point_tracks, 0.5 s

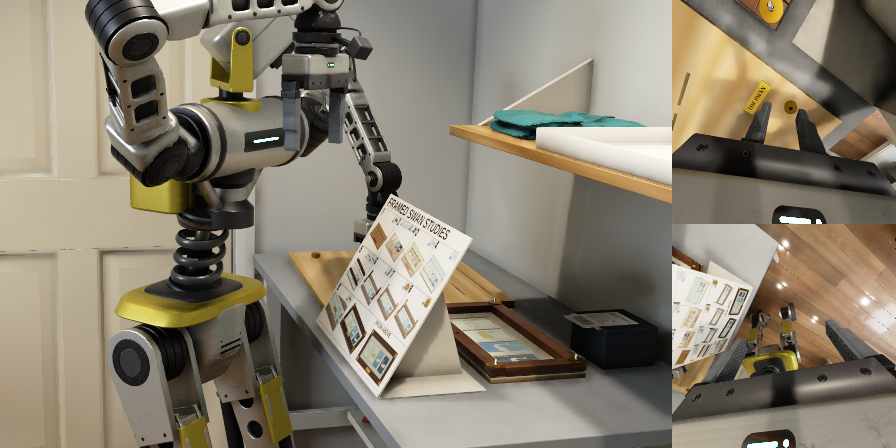R -31 -124 1425, -3 98 20, -50 16 -85, 110. L 93 108 2095, -3 98 20, -82 9 -56, 35. Base. Camera 600, 3 -98 -20
0: (315.5, 53.6, 1.401)
1: (336.1, 133.8, 1.481)
2: (289.4, 141.7, 1.370)
10: (380.8, 218.3, 2.071)
11: (368.2, 275.2, 2.079)
12: (388.9, 272.1, 2.110)
base: (0.000, 0.000, 0.000)

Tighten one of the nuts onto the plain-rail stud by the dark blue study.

0: (315.6, 53.5, 1.401)
1: (336.2, 133.8, 1.481)
2: (289.5, 141.7, 1.370)
10: (370.3, 221.0, 2.078)
11: (358.5, 277.9, 2.085)
12: (379.0, 274.4, 2.118)
